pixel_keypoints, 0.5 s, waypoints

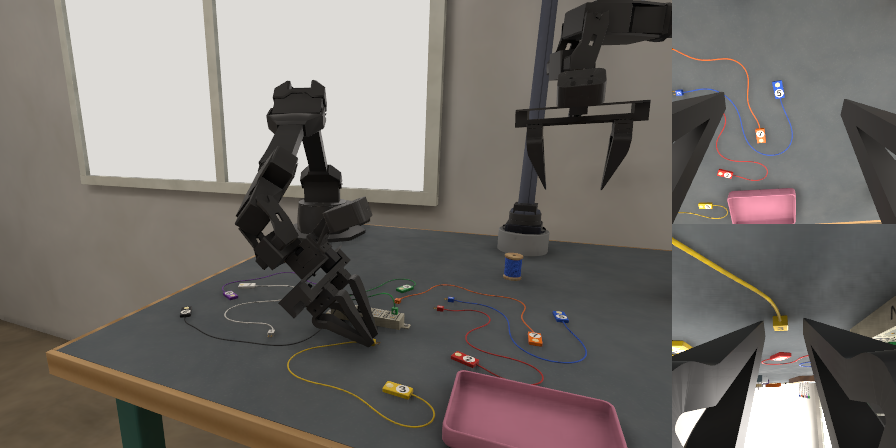R 40 133 504, 70 72 -7, 30 -21 93, 22. L 329 -59 566, 7 97 23, 87 5 -49, 66. Camera 258, -1 -98 -22

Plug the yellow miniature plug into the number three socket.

R464552499525669504533649496 L740300500771435499700435499
